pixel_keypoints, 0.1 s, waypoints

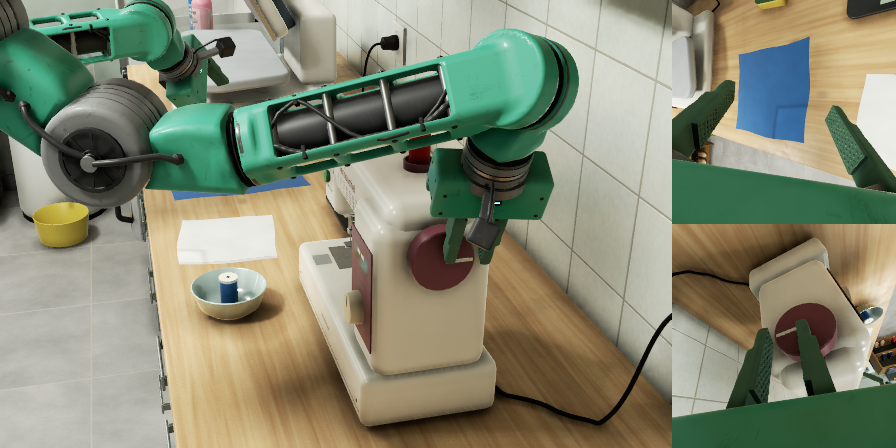R 138 36 981, -9 66 75, -99 -2 -10, 26. L -200 -201 1593, 36 38 85, 4 91 -42, 104. Camera 689, 0 -90 -43

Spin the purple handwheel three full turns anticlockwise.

R649429505635545504617545507 L349271500
